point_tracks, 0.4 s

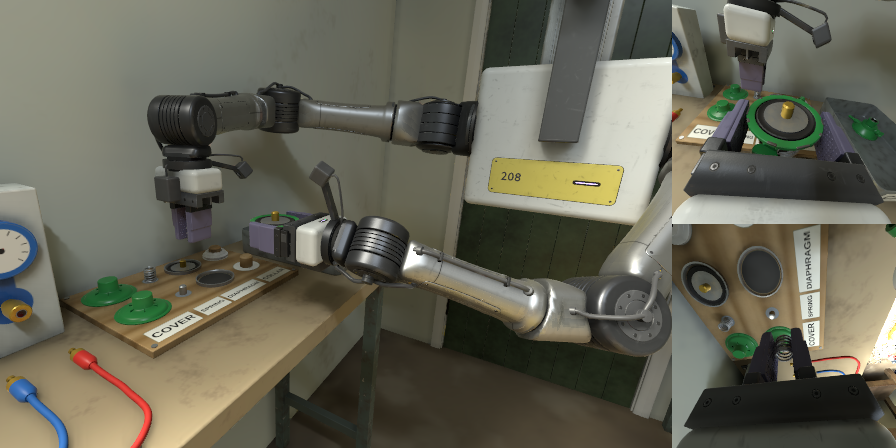R -233 12 547, -3 96 26, 87 16 -47, 20. L -94 8 533, -87 -16 47, 49 -22 84, 78. Base. Camera 294, 4 -96 -27
0: (186.1, 155.8, 0.515)
1: (184.3, 228.4, 0.556)
2: (200.6, 232.5, 0.537)
10: (341.9, 241.9, 0.477)
11: (294.1, 221.2, 0.575)
12: (254.4, 235.4, 0.492)
base: (0.000, 0.000, 0.000)

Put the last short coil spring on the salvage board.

0: (172.9, 193.0, 0.532)
1: (172.9, 261.2, 0.571)
2: (185.8, 265.5, 0.556)
10: (341.7, 241.8, 0.477)
11: (292.3, 221.7, 0.571)
12: (256.5, 234.3, 0.496)
